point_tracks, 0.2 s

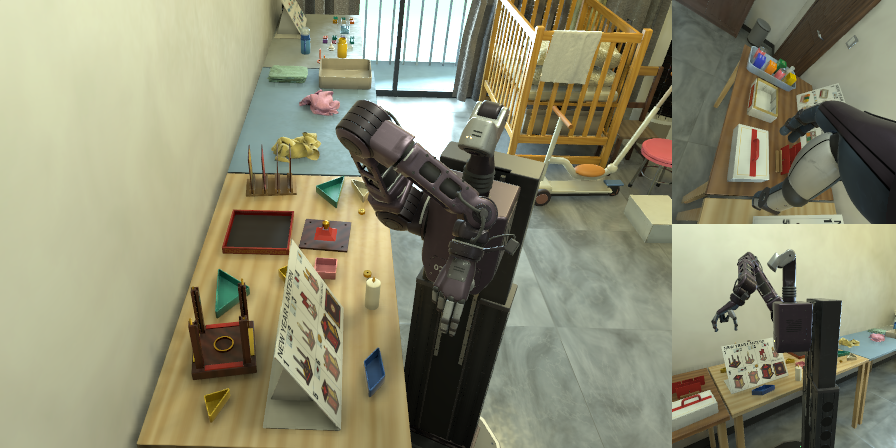R 228 176 1074, -2 81 59, -44 52 -73, 65, tips 13 1 104, 20 79 105, 5 79 105, -9 34 56, -18 32 51. Base. Camera 1226, 2 -81 -59
0: (463.6, 267.2, 1.003)
1: (460.3, 301.0, 1.105)
2: (447.4, 329.6, 1.043)
3: (0.013, 0.001, 0.104)
4: (0.020, 0.079, 0.105)
5: (0.005, 0.079, 0.105)
6: (-0.009, 0.034, 0.056)
7: (-0.018, 0.032, 0.051)
base: (0.000, 0.000, 0.000)

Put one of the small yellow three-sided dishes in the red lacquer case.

0: (453.4, 270.7, 1.008)
1: (451.6, 304.3, 1.109)
2: (437.2, 332.4, 1.048)
3: (0.013, 0.000, 0.104)
6: (-0.009, 0.033, 0.056)
7: (-0.017, 0.032, 0.051)
